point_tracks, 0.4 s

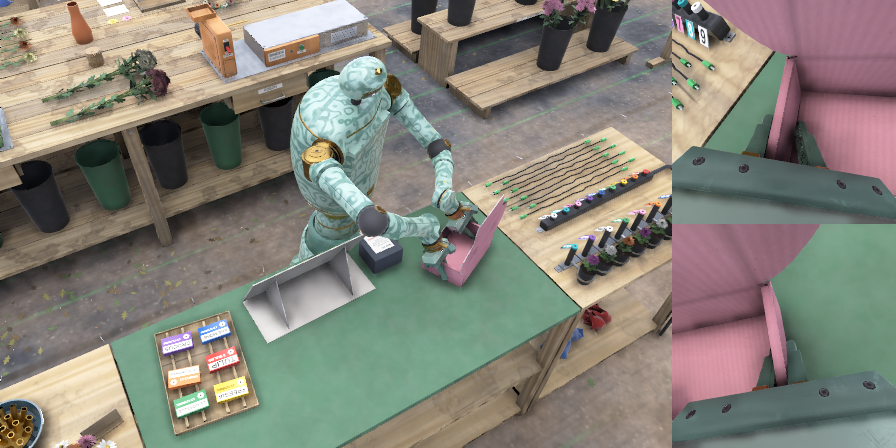R 385 178 2028, 41 81 42, -57 59 -58, 9. L 518 31 2155, 66 57 49, -53 81 -24, 33. Base. Camera 1632, -1 -68 -73
0: (433.5, 246.6, 1.977)
1: (446.8, 271.1, 2.036)
2: (443.0, 276.5, 2.019)
10: (456.3, 212.7, 2.096)
11: (470.8, 237.2, 2.149)
12: (477.5, 225.6, 2.161)
base: (0.000, 0.000, 0.000)

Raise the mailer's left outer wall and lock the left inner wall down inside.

0: (434.0, 247.4, 1.983)
1: (446.5, 273.6, 2.036)
2: (444.0, 277.0, 2.024)
10: (456.5, 214.5, 2.102)
11: (470.8, 239.3, 2.155)
12: (478.1, 226.5, 2.168)
